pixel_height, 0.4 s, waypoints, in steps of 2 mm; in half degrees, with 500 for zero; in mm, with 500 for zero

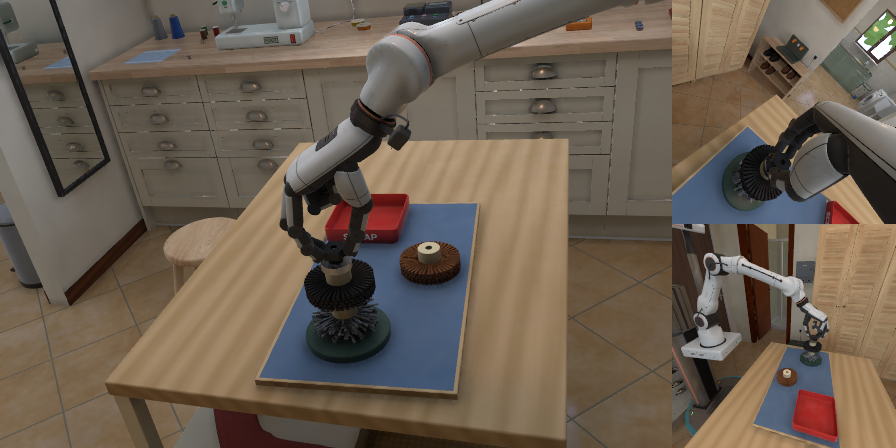R -77 511 837, 1 100 2, -100 1 8, 27, tips 25 44 175, 33 91 177, 8 93 177, -14 59 80, -31 59 73. Camera 1558, -7 49 87, 99 14 0

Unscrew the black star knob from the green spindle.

R333245523499450500485t499530489i498487496m500484494r499502499l500500500
